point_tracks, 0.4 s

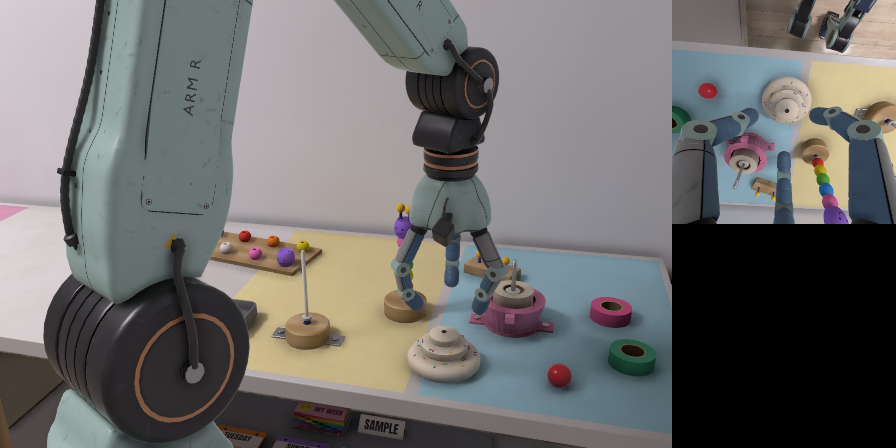R 135 81 798, 5 93 38, -73 -22 65, 66, tips 0 -41 146, 36 20 147, -35 20 147. Base. Camera 475, -4 -93 -37
0: (449.3, 196.5, 0.753)
1: (479.2, 301.8, 0.770)
2: (418.8, 280.9, 0.826)
3: (0.000, -0.041, 0.146)
4: (0.036, 0.020, 0.147)
5: (-0.035, 0.020, 0.147)
base: (0.000, 0.000, 0.000)

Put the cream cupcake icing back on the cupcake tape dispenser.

0: (444.4, 221.1, 0.759)
1: (473.9, 325.1, 0.777)
2: (414.3, 302.9, 0.832)
5: (-0.036, 0.021, 0.147)
